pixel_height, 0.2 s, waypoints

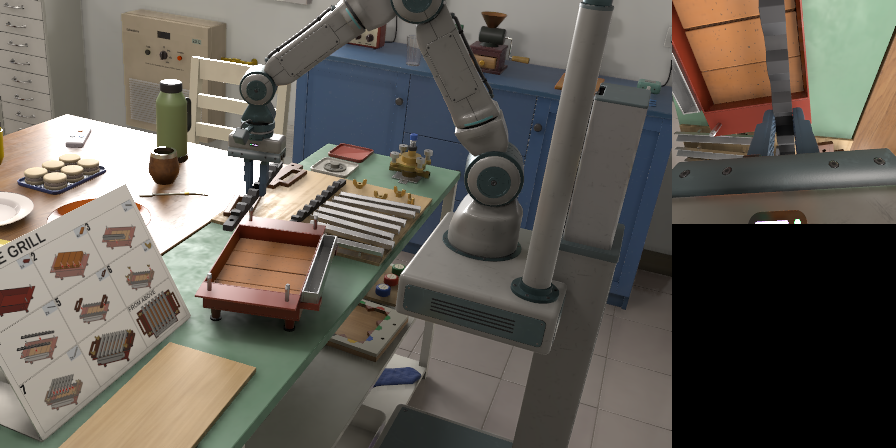R -123 616 1454, 0 100 0, -98 0 20, 19. Base. Camera 802, 3 43 90, 100 -7 0

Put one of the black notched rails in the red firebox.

R245197188499496500481 B500500500
